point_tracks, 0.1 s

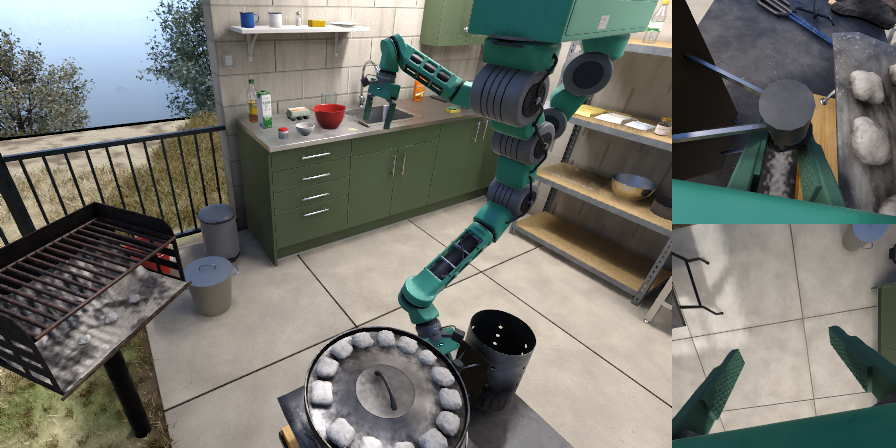R 147 -376 1370, -19 87 45, -58 -47 67, 104. L 283 408 919, 31 93 -18, -88 21 -44, 29. Base. Camera 953, 3 -85 -53
0: (383.4, 86.1, 1.316)
1: (386.7, 125.2, 1.328)
2: (364.7, 115.4, 1.411)
10: (432.8, 341.0, 0.940)
11: (442.8, 393.5, 0.908)
12: (457.7, 385.4, 0.929)
base: (0.000, 0.000, 0.000)

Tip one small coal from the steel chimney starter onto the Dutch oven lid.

0: (383.4, 86.1, 1.315)
1: (386.7, 125.2, 1.328)
2: (364.6, 115.5, 1.411)
10: (438.6, 324.4, 0.931)
11: (454.2, 374.3, 0.906)
12: (460.3, 371.0, 0.914)
